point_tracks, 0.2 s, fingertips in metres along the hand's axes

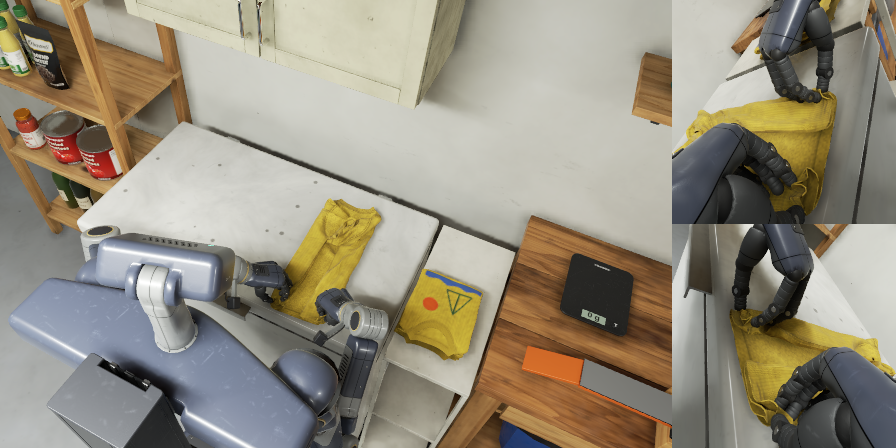R -25 241 1347, -13 52 84, -49 -77 40, 0, tips 16 44 120, 20 59 123, 4 59 123, -12 60 121, -28 62 109. L -157 192 1374, 9 60 79, -96 27 -10, 17, tips 15 -30 124, 21 -62 126, 4 -62 125, -13 -62 122, -27 -64 109. Base. Camera 1211, 5 -63 -77
0: (331.1, 297.8, 1.246)
1: (327.2, 320.0, 1.343)
2: (323.4, 313.5, 1.351)
3 thumb: (0.016, 0.044, 0.120)
4 index: (0.020, 0.059, 0.123)
5 middle: (0.004, 0.059, 0.123)
6 ring: (-0.012, 0.060, 0.121)
7 little: (-0.028, 0.062, 0.109)
10: (266.4, 272.3, 1.279)
11: (268.3, 298.4, 1.372)
12: (282.0, 294.4, 1.376)
13 thumb: (0.015, -0.030, 0.124)
14 index: (0.021, -0.062, 0.126)
15 middle: (0.004, -0.062, 0.125)
16 ring: (-0.013, -0.062, 0.122)
17 little: (-0.027, -0.064, 0.109)
base: (0.000, 0.000, 0.000)

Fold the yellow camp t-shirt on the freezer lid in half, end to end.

0: (330.4, 297.6, 1.249)
1: (326.6, 319.8, 1.346)
2: (322.9, 313.3, 1.354)
3 thumb: (0.018, 0.060, 0.113)
4 index: (0.020, 0.048, 0.120)
5 middle: (0.004, 0.056, 0.122)
6 ring: (-0.012, 0.058, 0.121)
7 little: (-0.028, 0.060, 0.109)
10: (267.6, 272.1, 1.280)
11: (270.9, 297.8, 1.373)
12: (281.4, 294.8, 1.376)
13 thumb: (0.015, -0.034, 0.124)
14 index: (0.021, -0.055, 0.125)
15 middle: (0.004, -0.057, 0.125)
16 ring: (-0.013, -0.056, 0.122)
17 little: (-0.027, -0.059, 0.109)
